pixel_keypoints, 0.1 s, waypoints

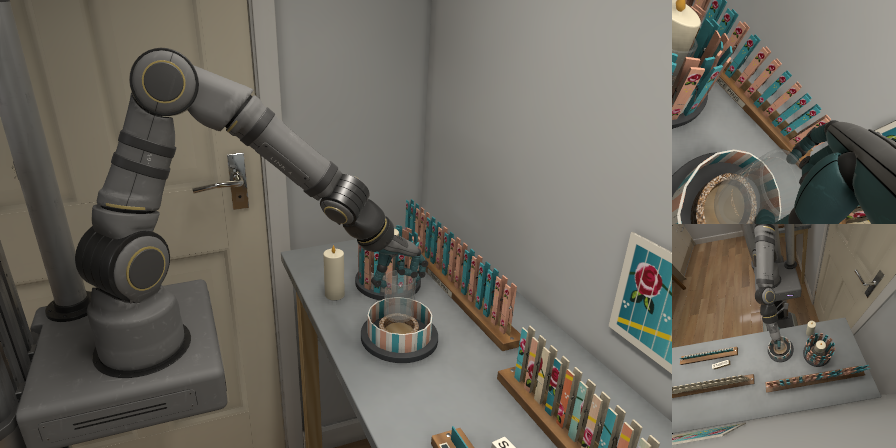R 116 109 963, 3 90 43, 95 -15 26, 33, tips 13 8 93, 12 71 95, 5 38 53. Base. Camera 634, -2 -90 -43

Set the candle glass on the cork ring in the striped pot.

R563518510552608512572602508t500506500i501492499m500500500 B501499500
